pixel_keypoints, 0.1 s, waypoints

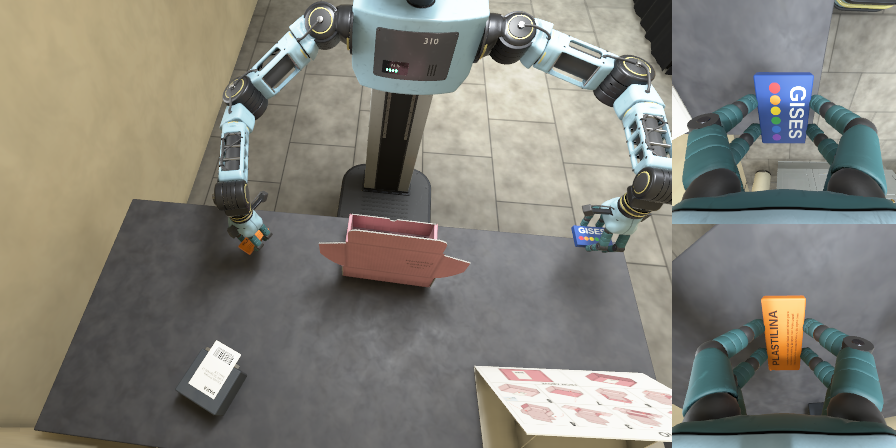R -232 39 1070, 2 47 88, 83 48 -28, 35, tips 18 -26 130, 19 26 131, -19 26 131, -19 -26 131. L 642 29 947, 2 47 88, 11 -88 47, 50, tips 19 33 131, 19 -34 131, -19 -33 131, -19 33 131. Base. Camera 1807, -3 -47 -88

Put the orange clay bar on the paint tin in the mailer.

R407488500411514498422524502t500506498i500489498m500490498r500511497 L788480499755501496758531503t500493499i500512498m500512498r500489498 B496503500
